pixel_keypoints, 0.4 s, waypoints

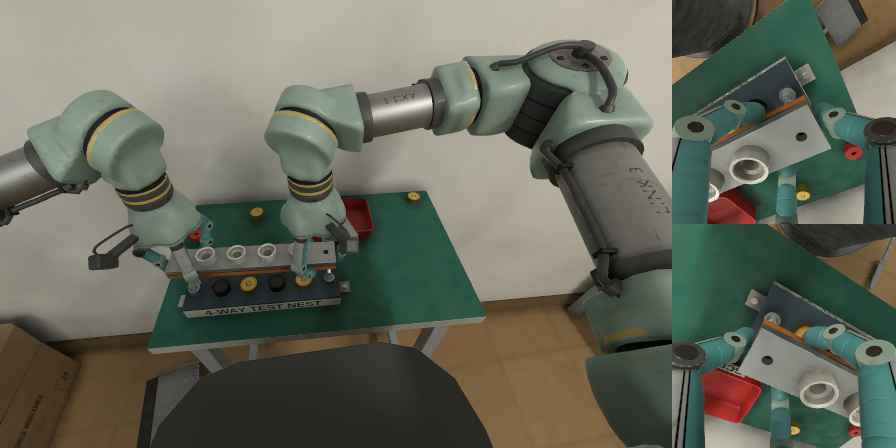R -33 56 504, 1 70 72, -100 6 -5, 49, tips 0 -36 147, 29 12 145, -28 11 146. L -245 68 493, -1 69 72, -100 5 -7, 49, tips 0 37 147, 28 -11 146, -28 -12 146. Base. Camera 502, 0 -69 -72

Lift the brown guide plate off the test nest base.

R451438552473517539445515550t500518495i487497496m514498495 L320430600335507590364509576t500484496i485502495m513503496 B500500500
